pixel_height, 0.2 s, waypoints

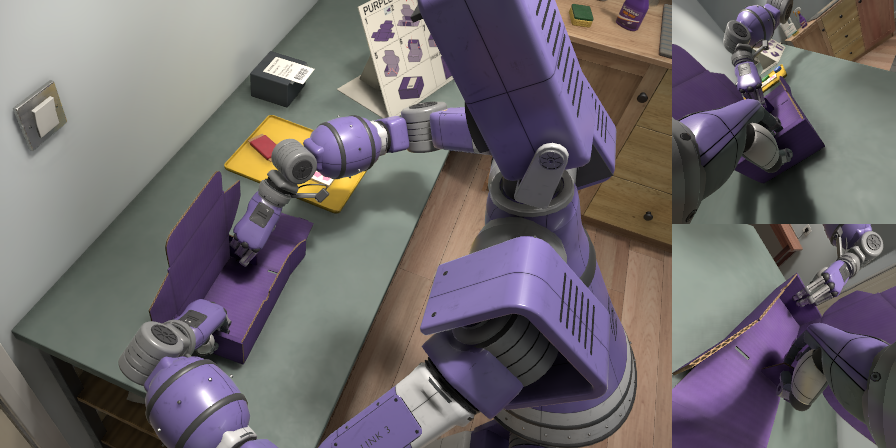R -107 959 753, -33 93 12, -35 0 -94, 0, tips 16 38 105, 20 52 105, 6 46 61, -10 43 56. L -141 947 541, 5 99 16, -34 17 -92, 3, tips 16 -41 122, 23 -60 125, 5 -60 125, -10 -43 56. Base. Camera 994, 6 75 66, 100 -8 0

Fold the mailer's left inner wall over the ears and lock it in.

R248257025500497499500t504515491i501488493m500499501r500499501 L221344047500497499497t503478489i498515494m500513493r500500501 B500500500
